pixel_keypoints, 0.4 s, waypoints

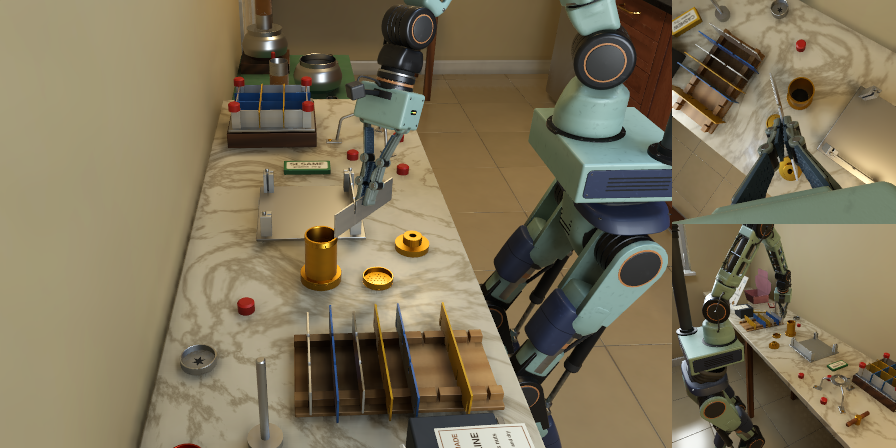R 53 -52 1108, -23 94 25, -79 -33 51, 2. Base. Camera 704, 1 -85 -53

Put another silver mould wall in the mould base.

R522310592504402599499397599 B500500500
